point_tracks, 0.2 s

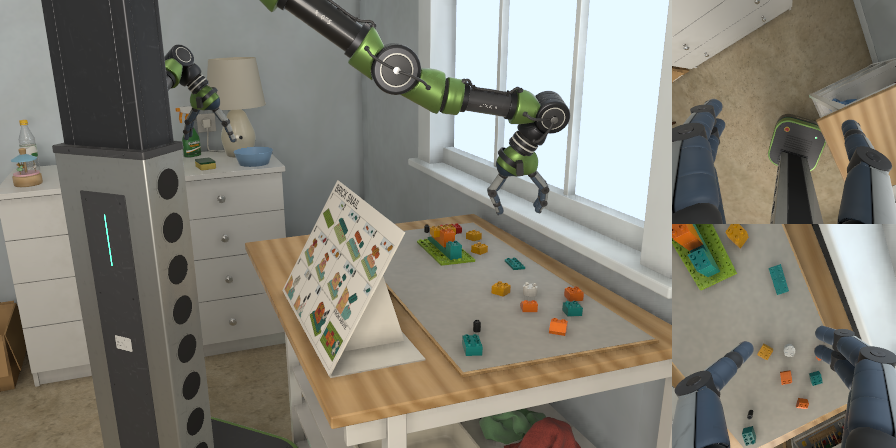R 425 -41 1514, 17 86 49, 98 -10 -16, 68, tips 0 -43 146, 12 42 146, -12 42 146. L -381 -267 1972, 3 87 50, 96 10 -25, 126, tips 0 75 145, 12 -74 147, -12 -74 147. Base. Camera 634, -4 -95 -30
0: (516.0, 158.7, 1.456)
1: (498.4, 207.5, 1.521)
2: (537.3, 203.4, 1.507)
3: (0.000, -0.043, 0.146)
4: (0.012, 0.042, 0.146)
5: (-0.012, 0.042, 0.146)
10: (203.6, 96.5, 1.913)
11: (231.2, 136.5, 1.954)
12: (187.1, 133.1, 1.991)
13: (0.000, 0.075, 0.145)
14: (0.012, -0.074, 0.147)
15: (-0.012, -0.074, 0.147)
base: (0.000, 0.000, 0.000)

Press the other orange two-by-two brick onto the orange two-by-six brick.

0: (529.4, 154.5, 1.419)
1: (518.5, 201.1, 1.500)
2: (555.5, 204.2, 1.443)
10: (203.6, 96.5, 1.913)
11: (231.3, 136.5, 1.954)
12: (187.1, 133.1, 1.991)
